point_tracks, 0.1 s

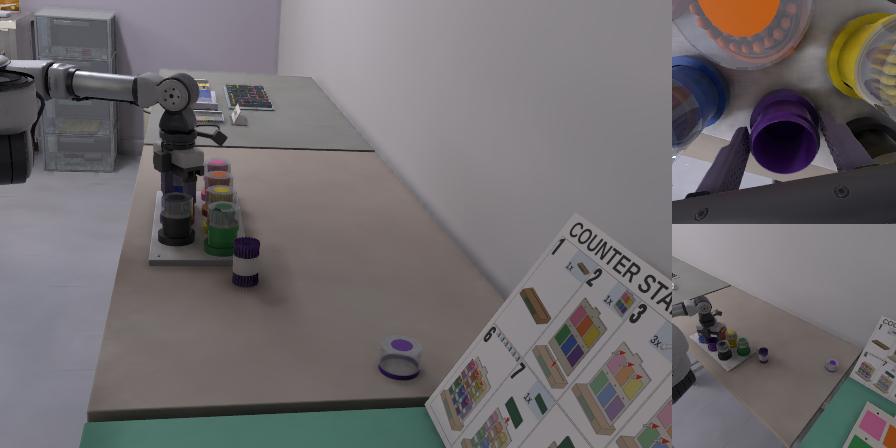R -312 -37 1414, -8 93 36, 69 31 -66, 65. Base. Camera 544, 8 -93 -36
0: (177.3, 145.4, 1.371)
1: (165.8, 198.1, 1.442)
2: (189.3, 210.7, 1.386)
base: (0.000, 0.000, 0.000)

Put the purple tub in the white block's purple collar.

0: (177.2, 145.3, 1.371)
1: (165.0, 197.6, 1.444)
2: (190.1, 211.0, 1.384)
